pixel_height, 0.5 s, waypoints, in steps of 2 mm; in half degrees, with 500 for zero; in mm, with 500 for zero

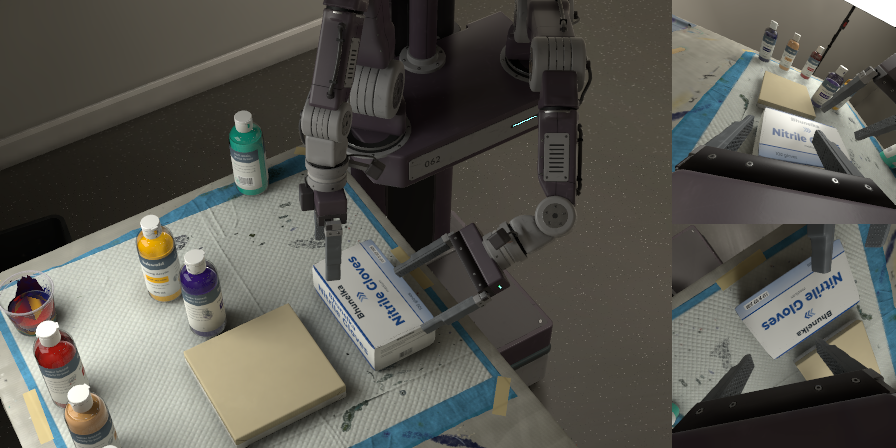R -77 1434 1253, -4 98 -21, 18 -19 -96, 105. L 69 1436 1151, -86 44 -24, -36 -20 91, 100. Camera 2306, -3 74 68, 100 4 0

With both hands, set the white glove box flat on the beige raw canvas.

R332272415502501501500 L403309416501501500500
